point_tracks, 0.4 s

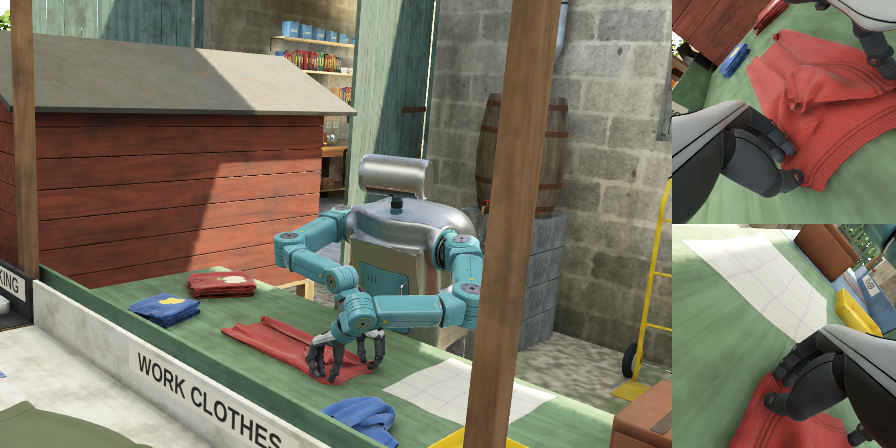R 84 354 1761, -7 98 21, 69 20 -70, 19, tips 16 30 124, 21 64 125, 4 64 125. L -25 367 1661, -7 98 21, 73 19 -66, 20, tips 15 -30 124, 21 -64 125, 4 -64 124. Base. Camera 718, 6 -98 -20
0: (371.2, 316.0, 1.736)
1: (362.1, 357.6, 1.774)
2: (372.9, 362.7, 1.747)
3: (0.016, 0.030, 0.124)
4: (0.021, 0.064, 0.125)
5: (0.004, 0.064, 0.125)
10: (328.2, 327.2, 1.637)
11: (330.8, 376.5, 1.648)
12: (319.2, 371.1, 1.675)
13: (0.015, -0.030, 0.124)
14: (0.021, -0.064, 0.125)
15: (0.004, -0.064, 0.124)
base: (0.000, 0.000, 0.000)

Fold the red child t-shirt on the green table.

0: (369.3, 316.5, 1.740)
1: (362.9, 359.1, 1.772)
2: (368.4, 361.7, 1.758)
3: (0.017, 0.055, 0.115)
4: (0.020, 0.045, 0.119)
5: (0.004, 0.053, 0.121)
10: (326.3, 328.2, 1.641)
11: (328.1, 376.8, 1.655)
12: (319.0, 372.6, 1.676)
13: (0.015, -0.036, 0.123)
14: (0.021, -0.060, 0.125)
15: (0.004, -0.063, 0.125)
